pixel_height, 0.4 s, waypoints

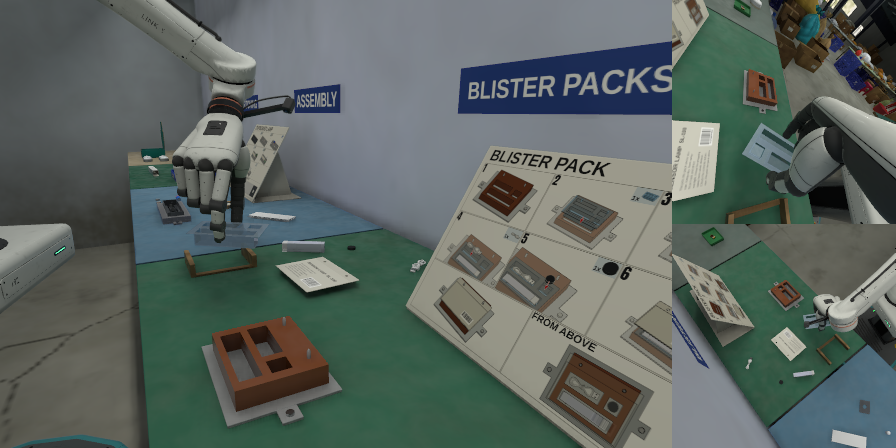R -193 193 718, -2 100 3, -8 3 -100, 48, tips 21 19 176, 21 114 178, 9 62 103, -14 57 92, -30 56 83. Camera 321, 0 26 97, 100 0 0

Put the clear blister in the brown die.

R238241129503551499497t501502500i500498500m500500500r500500500l500500500
